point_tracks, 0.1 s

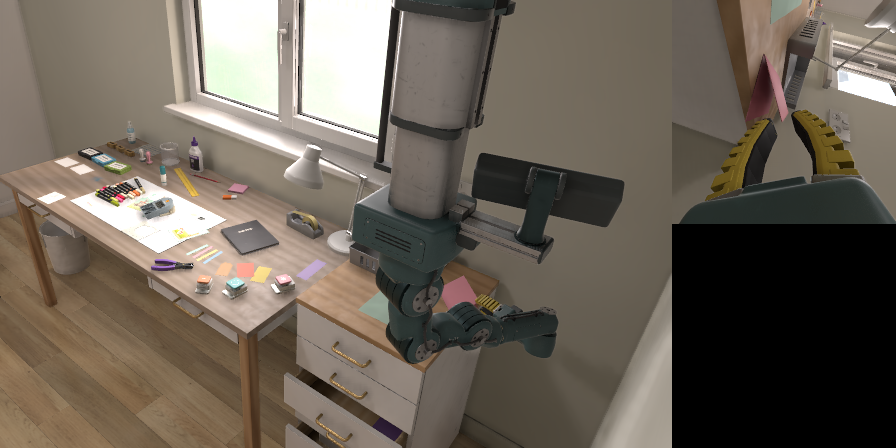R 445 243 1590, -43 -31 85, -47 -73 -50, 24. Base. Camera 1048, 5 -86 -51
0: (509.1, 321.4, 1.488)
1: (483.4, 307.6, 1.601)
2: (478.6, 298.2, 1.579)
base: (0.000, 0.000, 0.000)

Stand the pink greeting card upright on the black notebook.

0: (503.5, 319.8, 1.505)
1: (478.5, 306.3, 1.618)
2: (473.7, 297.2, 1.597)
